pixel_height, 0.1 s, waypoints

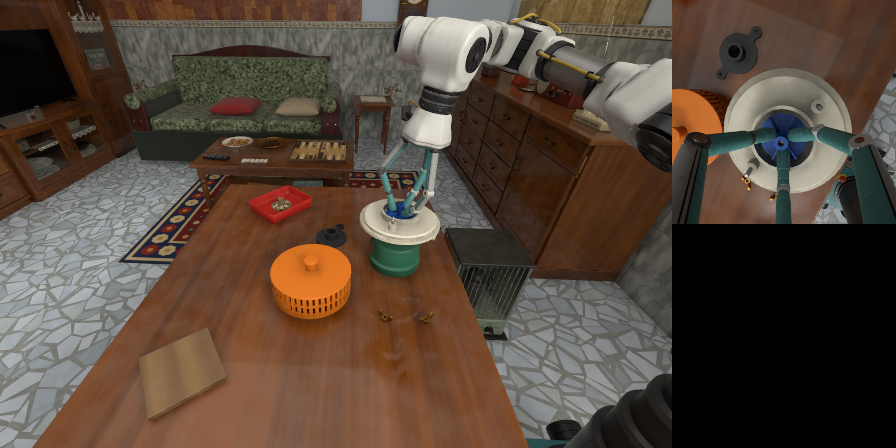R 139 326 544, -14 99 5, 97 15 -18, 16, tips 0 -17 199, 12 5 198, -12 6 198. Base. Camera 470, 0 56 83, 100 0 0

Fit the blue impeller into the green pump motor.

R402205150501500501501t500501500i499500500m500500500 B500499500
